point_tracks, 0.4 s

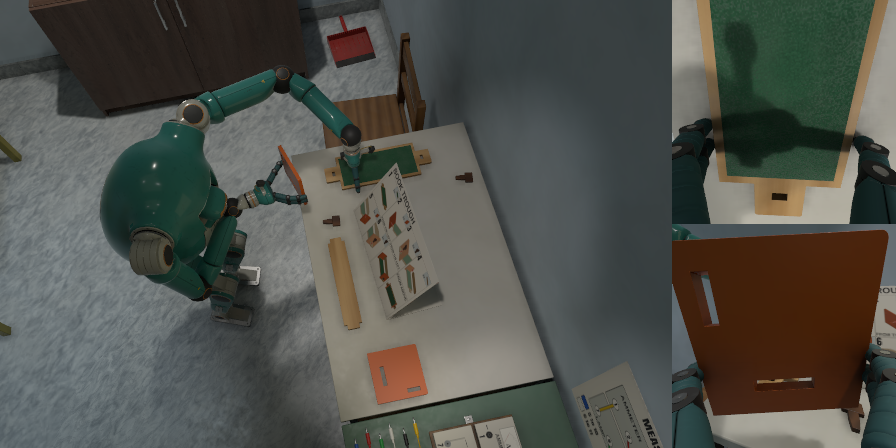R -142 -153 1936, 89 -43 15, 44 77 -46, 126, tips 0 -88 137, 12 86 139, -12 86 139. L 64 -199 2103, 6 42 91, 20 88 -42, 126, tips 0 84 140, 12 -82 142, -12 -82 142. Base. Camera 1827, -6 -43 -90
0: (262.0, 193.2, 1.919)
1: (285.1, 163.3, 1.970)
2: (302.6, 194.4, 1.903)
3: (0.000, -0.088, 0.137)
4: (0.012, 0.086, 0.139)
5: (-0.012, 0.086, 0.139)
10: (351.1, 152.7, 1.994)
11: (356.4, 186.5, 2.072)
12: (348.2, 153.5, 2.134)
13: (0.000, 0.084, 0.140)
14: (0.012, -0.082, 0.142)
15: (-0.012, -0.082, 0.142)
base: (0.000, 0.000, 0.000)

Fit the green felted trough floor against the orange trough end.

0: (261.9, 193.1, 1.918)
1: (285.1, 163.2, 1.970)
2: (302.6, 194.4, 1.903)
3: (0.000, -0.061, 0.148)
4: (0.012, 0.065, 0.148)
5: (-0.012, 0.067, 0.147)
10: (351.0, 152.7, 1.995)
11: (356.2, 186.2, 2.073)
12: (348.2, 153.9, 2.134)
13: (0.000, 0.077, 0.144)
14: (0.012, -0.073, 0.147)
15: (-0.012, -0.074, 0.147)
